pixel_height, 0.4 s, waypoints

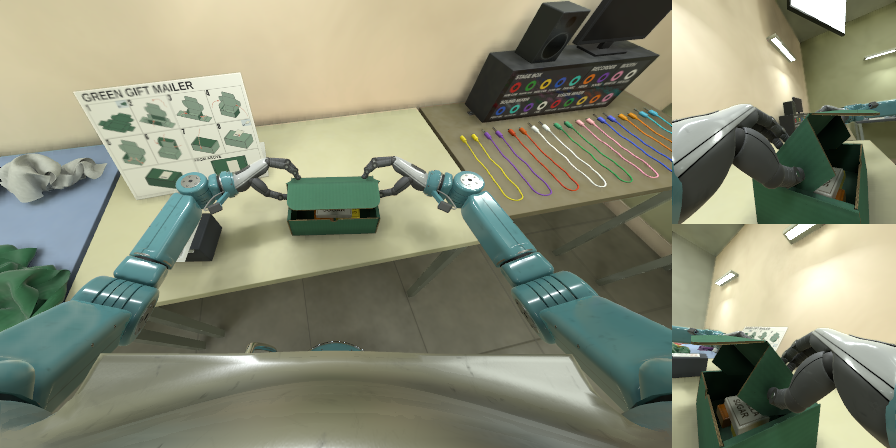R 92 439 406, -84 55 -5, -43 -61 66, 35, tips 14 24 123, 21 73 124, 4 73 124. L -119 442 405, 83 55 -4, -44 61 -66, 43, tips 15 -17 125, 21 -75 126, 4 -75 125. Base. Head 0 57. Camera 566, 0 84 54, 100 0 0

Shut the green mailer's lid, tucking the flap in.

R369186119504500499498t502500501i499497500m500500500 L291186119502501500501t500499500i500501500m500501500 B500500500
